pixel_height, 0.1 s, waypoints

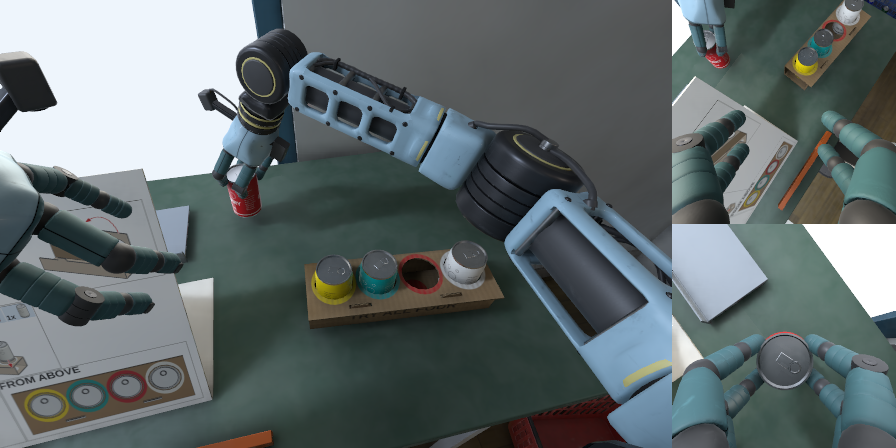R -160 367 440, -39 91 16, 38 0 92, 35, tips 19 -25 130, 19 26 131, -19 26 131, -19 -25 131. L -173 216 165, 34 87 37, 73 0 -68, 70, tips 19 42 131, 19 -44 131, -19 -44 131, -19 43 131. Base. Head -12 48. Camera 474, 0 74 67, 100 0 0

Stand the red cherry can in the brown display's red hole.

R268166156500485501485t499521492i500468487m500468486r500530487 L124250258501498500500t500500500i500500500m500500500r500500500 B500500500 E504500
